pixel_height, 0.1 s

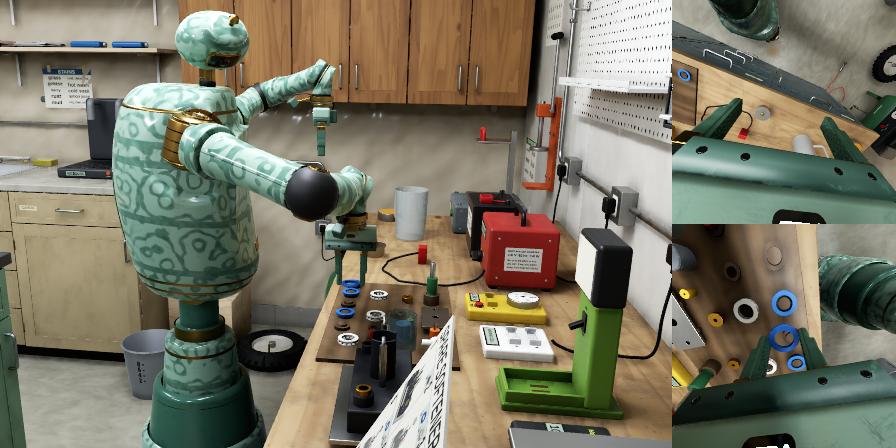R 39 458 1328, 1 100 1, -99 0 10, 40. L -41 233 1830, 0 100 0, -4 0 100, 110. Base. Camera 542, 0 24 97, 100 -1 0

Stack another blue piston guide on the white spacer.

R354279101500500500491 L320148310500500500500 B500500500
